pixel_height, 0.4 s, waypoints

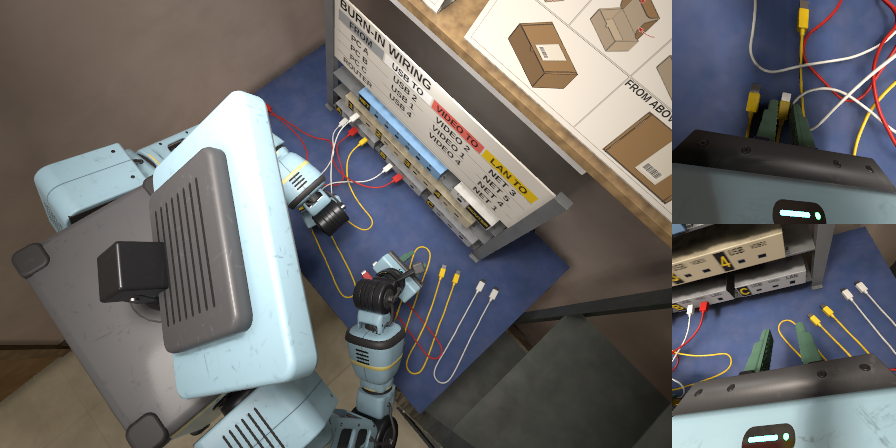R 206 1022 200, 58 65 49, 66 -2 -75, 33. L -55 1145 391, -22 87 45, 89 -1 45, 18. Base. Camera 1166, 0 96 28, 100 0 0

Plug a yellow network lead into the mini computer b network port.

R415261144 L315205017 B500500500
